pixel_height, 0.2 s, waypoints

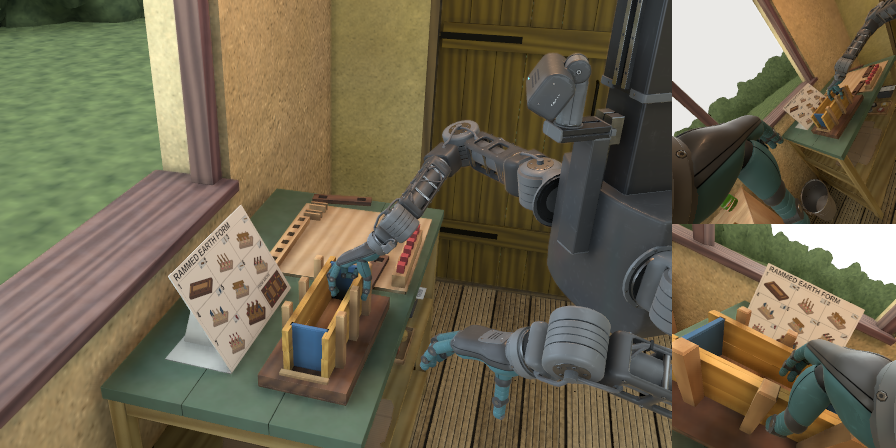R 38 951 1457, -7 98 -17, -95 -1 32, 60, tips 15 9 124, 24 84 126, 6 84 125, -10 40 66. L 195 671 789, -18 97 19, 67 26 -70, 96, tips 15 12 123, 21 -106 124, 4 -106 125, -13 -107 122. Base. Camera 1104, 0 46 89, 100 0 0

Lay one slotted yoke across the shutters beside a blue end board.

R350277187500500500500t500500500i500500500m500500500r500500500 L467382433 B500500500
